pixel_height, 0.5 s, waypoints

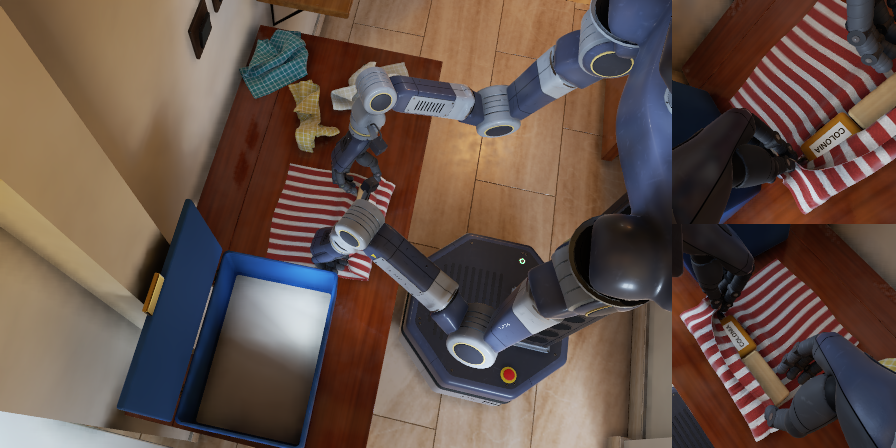R 84 1159 564, 43 87 -21, -89 39 -22, 41, tips 15 19 124, 21 75 126, 4 76 126, -13 76 122, -28 76 109. L 41 1190 405, 36 92 -13, 87 -38 -30, 0, tips 16 -48 124, 23 -56 127, 3 -44 124, -12 -44 119, -28 -49 109. Base. Camera 1233, 2 93 37, 100 -2 0

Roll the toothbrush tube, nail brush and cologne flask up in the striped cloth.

R365174093504503512499t500500500i500500500m500499500r500498500l500500500 L344255043t503469484i495523490m501506497r500499501l501500500 B500500500
